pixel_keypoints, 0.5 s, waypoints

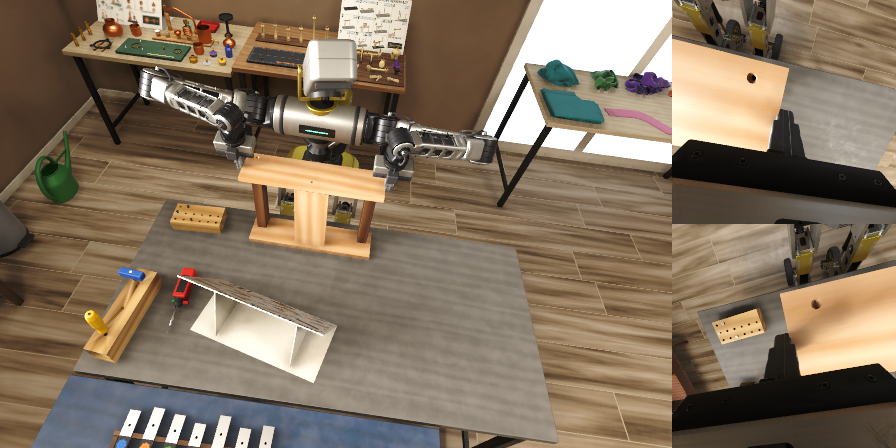R -300 -187 1186, -7 47 88, 99 16 0, 0. L 162 -115 1173, -4 48 88, 99 14 -3, 0. Base. Camera 1921, 8 -62 -78

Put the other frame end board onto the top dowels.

R400376507403413505410415505 L555412508551448507544447506 B500500500
